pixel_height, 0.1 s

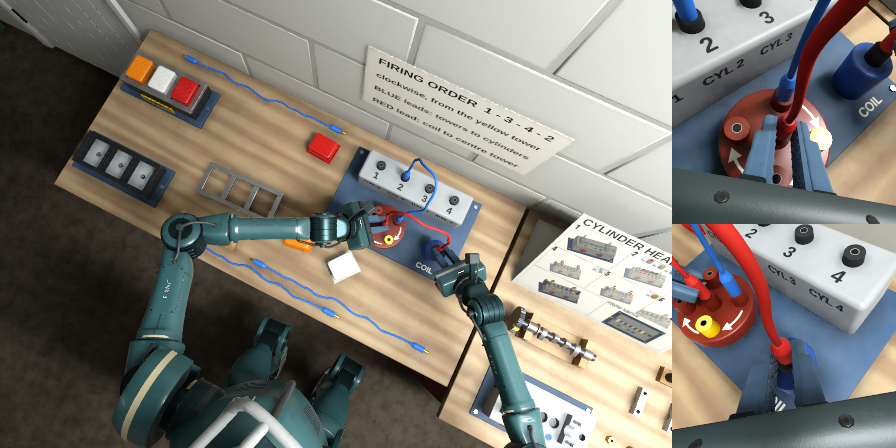R 256 1126 126, -28 68 68, 92 -1 39, 14. L 111 1145 199, 70 69 17, 24 -1 -97, 15. Base. Camera 1236, -1 99 17, 100 1 0

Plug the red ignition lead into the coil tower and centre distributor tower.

R438251094498500500486 L380224074499500501485 B500500500
